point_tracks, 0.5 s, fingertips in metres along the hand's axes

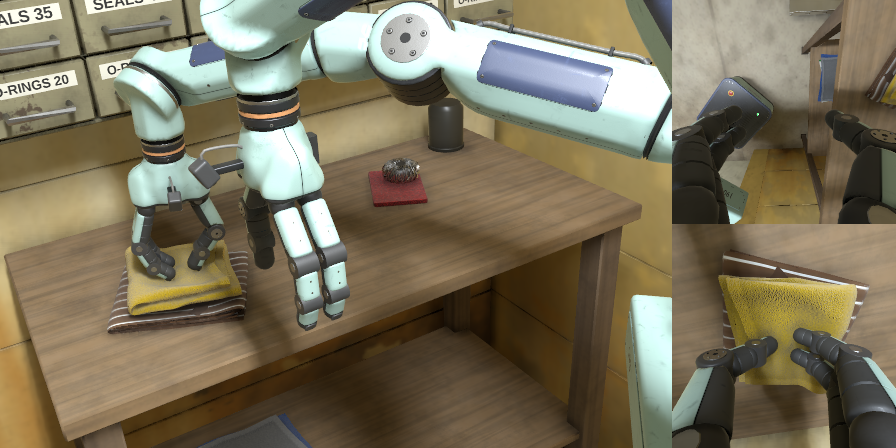R -234 55 1145, 3 86 51, -97 15 -19, 18, tips 0 -20 175, 15 21 177, -15 20 177. L -49 57 809, 8 89 46, -50 -36 79, 109, tips 0 67 177, 15 -65 179, -15 -65 178. Camera 610, -7 -89 -46
0: (169.5, 189.8, 1.084)
1: (192.9, 257.6, 1.149)
2: (167.8, 261.5, 1.141)
3 thumb: (0.000, -0.020, 0.175)
4 index: (0.015, 0.021, 0.177)
5 middle: (-0.015, 0.020, 0.177)
10: (276.3, 173.4, 0.755)
11: (263.4, 252.4, 0.860)
12: (317.8, 302.9, 0.759)
13 thumb: (0.000, 0.067, 0.177)
14 index: (0.015, -0.065, 0.179)
15 middle: (-0.015, -0.065, 0.178)

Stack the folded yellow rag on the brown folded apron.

0: (181.2, 190.1, 1.088)
1: (200.9, 258.1, 1.152)
2: (181.6, 261.0, 1.146)
3 thumb: (0.000, -0.015, 0.174)
4 index: (0.015, 0.017, 0.176)
5 middle: (-0.015, 0.016, 0.176)
10: (276.4, 173.4, 0.755)
11: (263.4, 252.3, 0.861)
12: (318.0, 303.0, 0.758)
